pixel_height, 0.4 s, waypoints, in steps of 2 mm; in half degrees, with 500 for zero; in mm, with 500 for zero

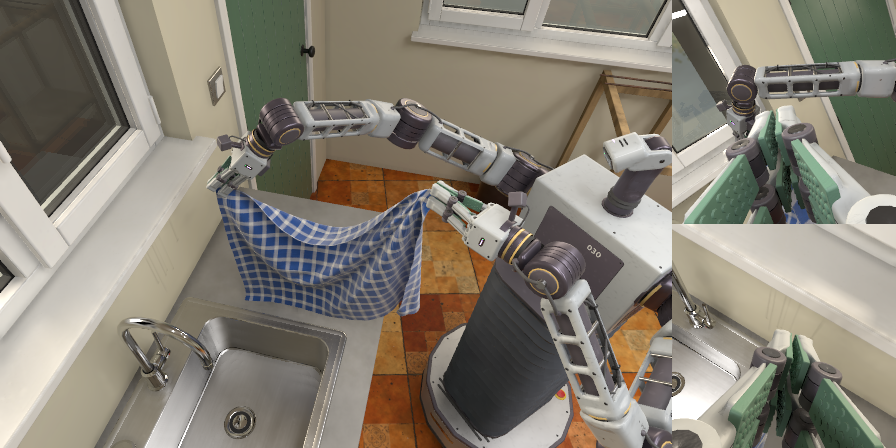R -264 730 761, -68 73 -7, -7 4 100, 2. L 198 595 594, -70 0 72, 71 15 69, 2. Camera 2090, 1 75 66, 100 -1 0

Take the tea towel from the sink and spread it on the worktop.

R187181693497492536499 L440225720501495486502
